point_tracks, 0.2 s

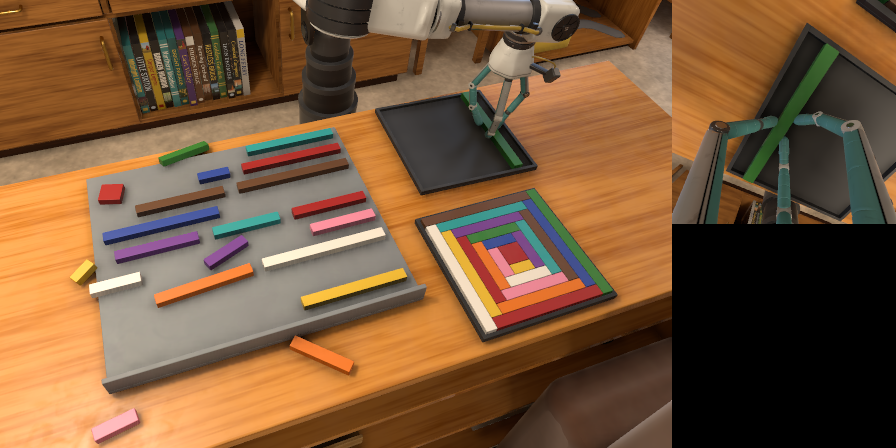R 324 -207 1151, -4 62 79, -95 22 -22, 28, tips 0 -17 200, 19 12 199, -19 11 199. Base. Camera 776, 4 -63 -78
0: (504.5, 77.7, 1.057)
1: (498.4, 122.7, 1.157)
2: (478.2, 126.8, 1.146)
3: (0.000, -0.017, 0.200)
4: (0.019, 0.012, 0.199)
5: (-0.019, 0.011, 0.199)
base: (0.000, 0.000, 0.000)

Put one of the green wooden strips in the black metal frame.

0: (504.4, 77.7, 1.057)
1: (495.3, 123.3, 1.155)
2: (481.3, 126.2, 1.148)
3: (0.000, -0.010, 0.198)
4: (0.019, 0.008, 0.199)
5: (-0.018, 0.008, 0.199)
